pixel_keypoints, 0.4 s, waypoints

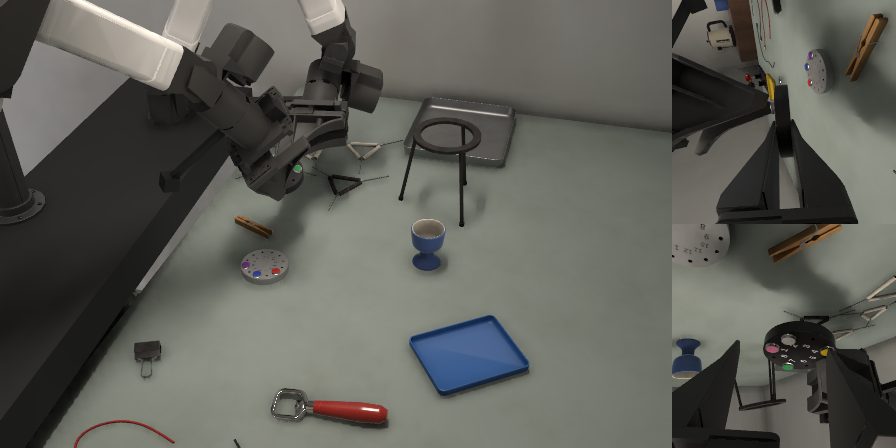R -100 -69 1125, 50 37 78, -39 -71 58, 75. L -86 -101 1176, -13 81 -57, 9 58 81, 12. Camera 728, -3 -80 -60

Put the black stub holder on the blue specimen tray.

R381377492446452499415393495 L456317500445408496442394503
